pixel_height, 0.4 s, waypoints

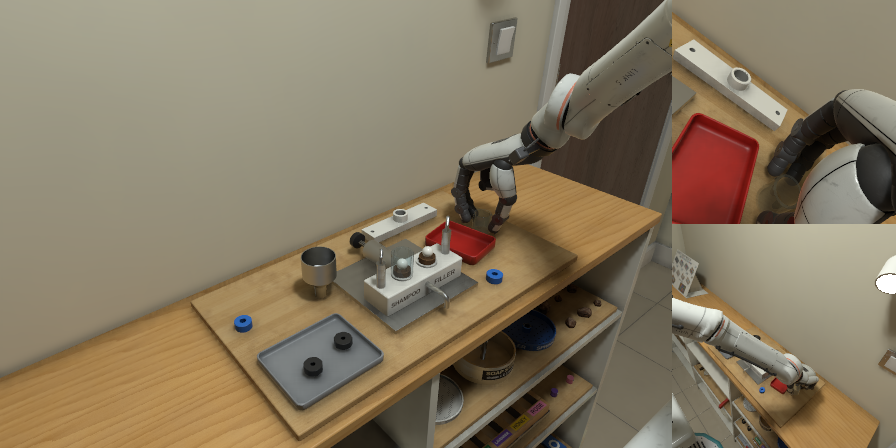R 266 531 880, -1 100 2, -60 -2 80, 38, tips 22 34 177, 34 93 178, 9 95 178, -14 59 85, -31 57 77. Base. Camera 577, -2 52 85, 100 4 0

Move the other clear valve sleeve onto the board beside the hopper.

R482200084500500500516t500494500i500511500m500509500r500498508l501497506
